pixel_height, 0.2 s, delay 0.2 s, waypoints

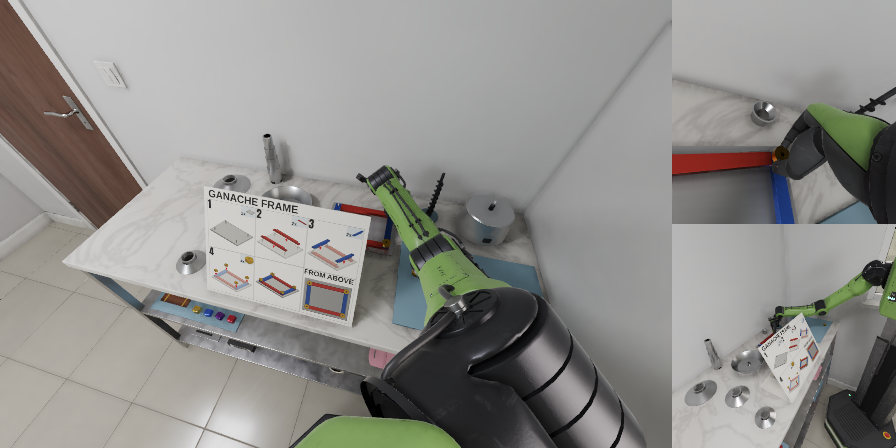R 192 649 644, 0 100 0, 73 0 68, 11, tips 16 30 125, 15 67 125, 7 45 70, -10 42 62. Base. Head -38 48. Camera 690, 0 74 67, 100 0 0

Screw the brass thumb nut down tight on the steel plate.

R391209043500501500506t497495499i503505500m500500500r500500499 B500500500
